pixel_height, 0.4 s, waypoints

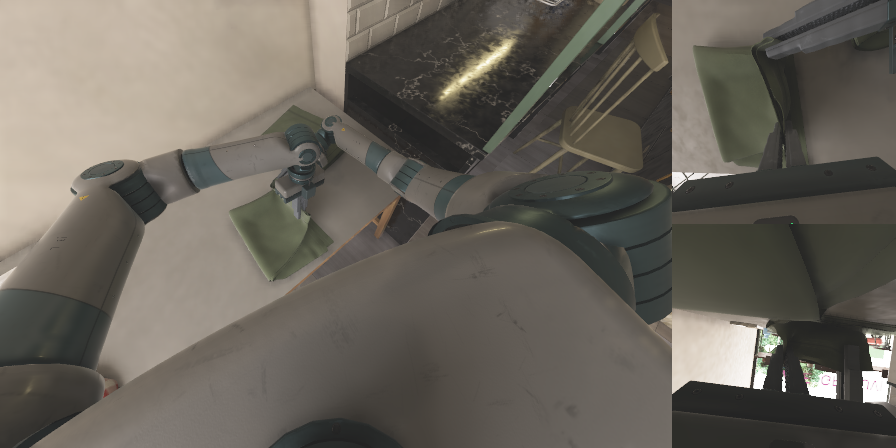R -188 611 434, -69 22 -68, 70 -1 -71, 5. L -115 628 330, -16 98 -14, 74 21 64, 6. Base. Head -28 65. Camera 687, 0 91 42, 100 0 0

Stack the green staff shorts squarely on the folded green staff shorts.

R277180072500504500495 L300208057500506500499 B500500500
